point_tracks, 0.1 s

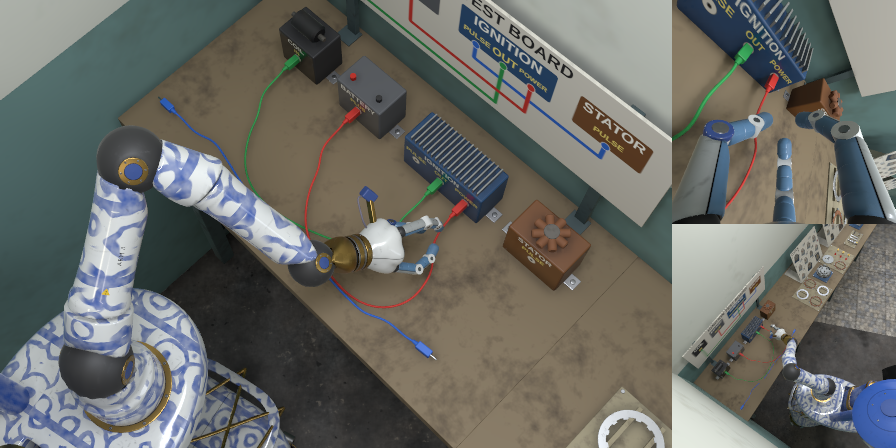R 160 19 1549, 79 -17 59, 59 43 -68, 31, tips 0 -23 146, 20 12 147, -20 12 146. Camera 1550, -5 -38 -92
0: (374.4, 247.0, 1.479)
1: (417.9, 227.8, 1.566)
2: (437.3, 240.8, 1.532)
3: (0.000, -0.023, 0.146)
4: (0.020, 0.012, 0.147)
5: (-0.020, 0.012, 0.146)

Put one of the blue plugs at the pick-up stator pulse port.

0: (362.3, 249.4, 1.469)
1: (412.0, 237.3, 1.551)
2: (428.1, 253.3, 1.516)
